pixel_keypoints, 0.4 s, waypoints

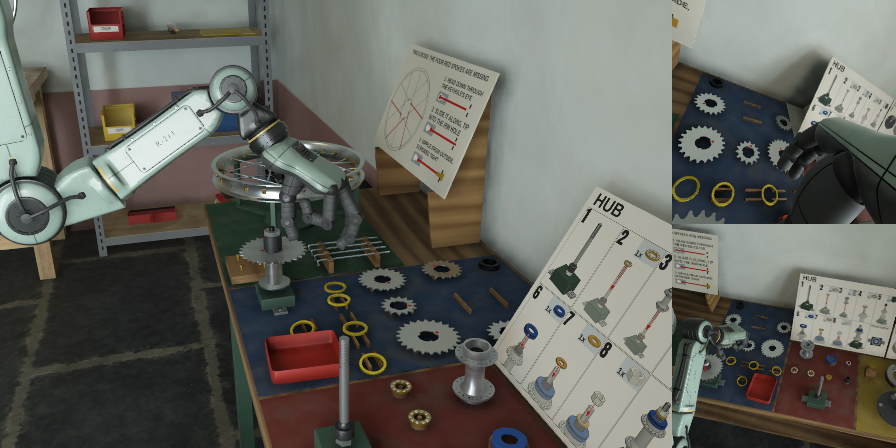R -29 15 1087, 0 92 39, 97 10 -24, 66, tips 20 14 149, 31 99 150, 8 99 150, -13 48 80. Base. Camera 586, -1 -92 -38

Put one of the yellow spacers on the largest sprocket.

R511484488488586482536588495t500503500i500492500m500492500r500501500 B500500500
